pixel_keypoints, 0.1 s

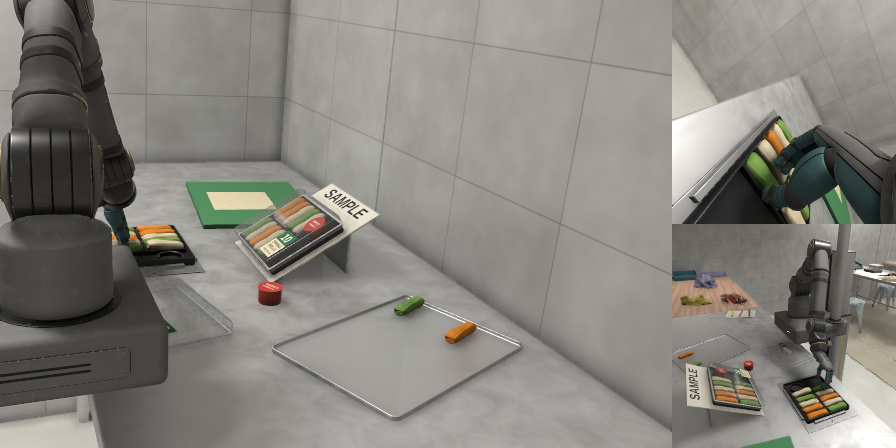R -406 27 1353, 11 87 49, -40 -41 82, 25, tips 11 16 105, 18 53 105, 3 53 105. Base. Camera 510, 9 -95 -30

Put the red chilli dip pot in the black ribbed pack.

R278428513t500500500i500500500 B500500500
